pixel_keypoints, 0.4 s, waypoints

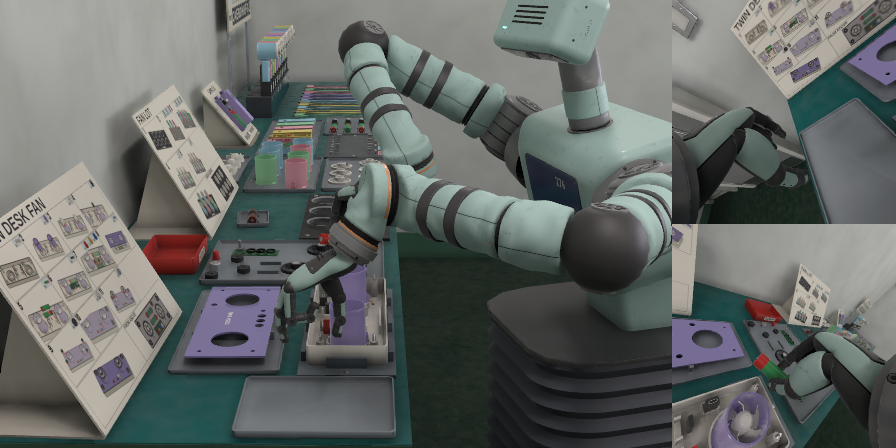R 6 20 1630, -29 91 30, -52 -41 75, 5, tips 13 27 105, 13 54 105, 6 36 56. L -32 137 1224, 2 96 29, 98 -8 20, 36, tips 13 -6 104, 13 -73 105, 5 -36 62. Base. Camera 618, -1 -96 -29

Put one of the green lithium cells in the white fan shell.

R522433464501537468492529461t501506498i501494498m500500500 L472525500497656500450662500t500500500i500500500m500500499 B500500500
